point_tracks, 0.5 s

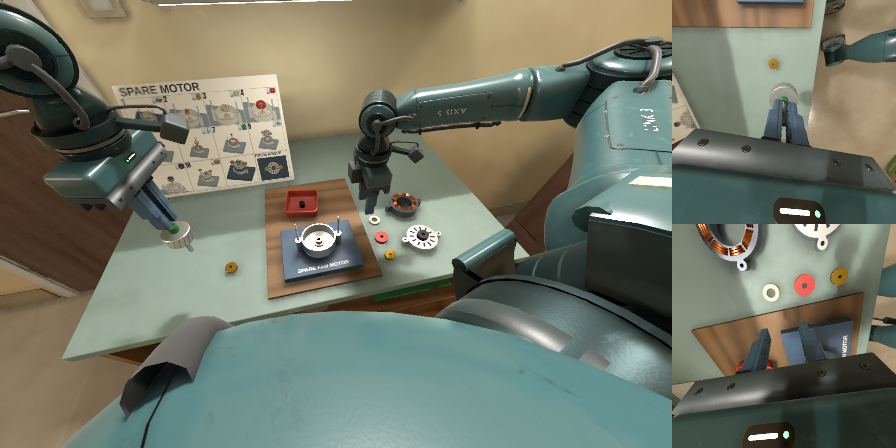R 73 -53 542, 0 63 77, 22 75 -62, 40. L -263 -9 344, 0 64 77, 0 77 -64, 7. Base. Head -29 50. Camera 480, 0 -64 -76
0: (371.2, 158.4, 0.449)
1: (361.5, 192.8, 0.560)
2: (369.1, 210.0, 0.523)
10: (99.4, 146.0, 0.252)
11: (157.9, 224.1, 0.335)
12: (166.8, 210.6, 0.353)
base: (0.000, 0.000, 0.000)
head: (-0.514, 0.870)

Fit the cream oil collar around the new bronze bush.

0: (381.5, 177.6, 0.516)
1: (371.1, 205.0, 0.627)
2: (378.4, 221.0, 0.590)
10: (99.2, 145.7, 0.251)
11: (159.1, 222.1, 0.337)
12: (165.6, 212.1, 0.350)
head: (-0.513, 0.869)
